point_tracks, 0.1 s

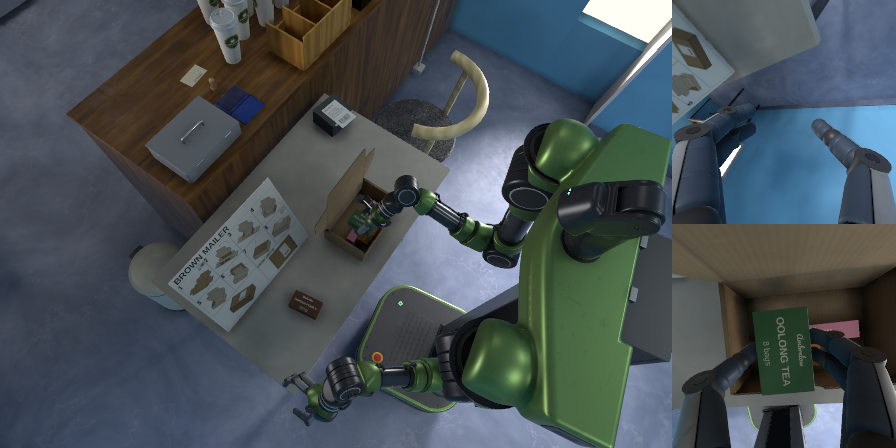R 89 -8 1391, -35 16 92, 56 -75 34, 50, tips 0 -34 145, 12 33 147, -12 33 147. L -113 462 1109, -67 18 72, 24 97 -2, 61, tips 0 40 145, 12 -39 146, -12 -39 146. Base. Camera 2170, 4 -39 -92
0: (377.2, 214.4, 1.280)
1: (355.8, 228.6, 1.380)
2: (367.1, 212.9, 1.403)
3: (0.000, -0.034, 0.145)
4: (0.012, 0.033, 0.147)
5: (-0.012, 0.033, 0.147)
10: (321.8, 402.0, 1.022)
11: (296.4, 410.8, 1.108)
12: (289.3, 381.1, 1.110)
13: (0.000, 0.040, 0.145)
14: (0.012, -0.039, 0.146)
15: (-0.012, -0.039, 0.146)
base: (0.000, 0.000, 0.000)

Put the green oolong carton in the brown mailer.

0: (376.7, 216.2, 1.294)
1: (356.7, 228.4, 1.396)
2: (365.5, 216.2, 1.414)
3: (0.000, -0.025, 0.144)
4: (0.012, 0.025, 0.146)
5: (-0.012, 0.026, 0.146)
10: (321.8, 402.0, 1.022)
11: (296.4, 410.9, 1.108)
12: (289.3, 381.0, 1.110)
14: (0.012, -0.038, 0.147)
